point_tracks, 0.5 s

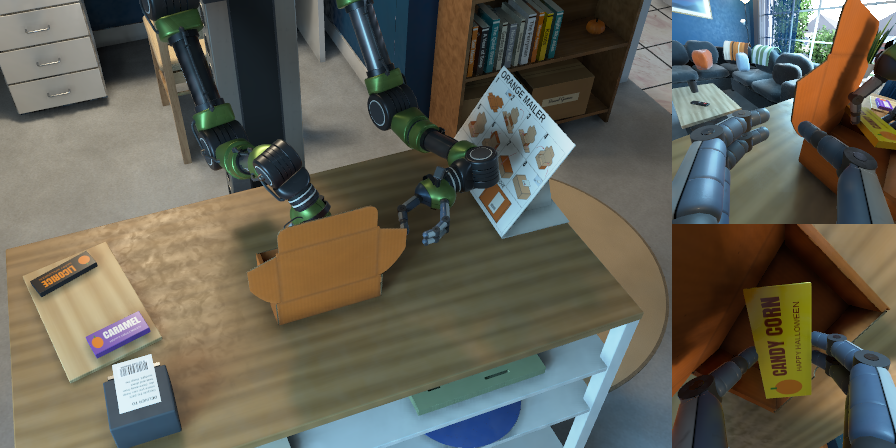R -49 63 1562, 1 71 70, -89 -32 34, 53, tips 0 -35 145, 12 35 146, -12 35 146. L 171 17 1538, -42 74 -53, -90 -29 32, 31, tips 0 24 145, 12 -24 146, -12 -24 147. Base. Camera 1241, -2 -72 -70
0: (309.9, 211.9, 1.478)
1: (326.9, 257.9, 1.550)
2: (297.4, 246.8, 1.574)
3: (0.000, -0.035, 0.145)
4: (0.012, 0.035, 0.146)
5: (-0.012, 0.035, 0.146)
10: (435.6, 190.6, 1.601)
11: (404.7, 227.7, 1.547)
12: (427.3, 234.8, 1.530)
13: (0.000, 0.024, 0.145)
14: (0.012, -0.024, 0.146)
15: (-0.012, -0.024, 0.147)
base: (0.000, 0.000, 0.000)

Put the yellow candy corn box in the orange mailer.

0: (314.8, 211.3, 1.480)
1: (328.7, 256.2, 1.554)
2: (305.1, 247.7, 1.573)
3: (0.000, -0.019, 0.142)
4: (0.012, 0.020, 0.144)
5: (-0.012, 0.021, 0.144)
10: (435.5, 190.5, 1.601)
11: (404.6, 227.6, 1.547)
12: (427.2, 234.7, 1.530)
15: (-0.012, -0.023, 0.146)
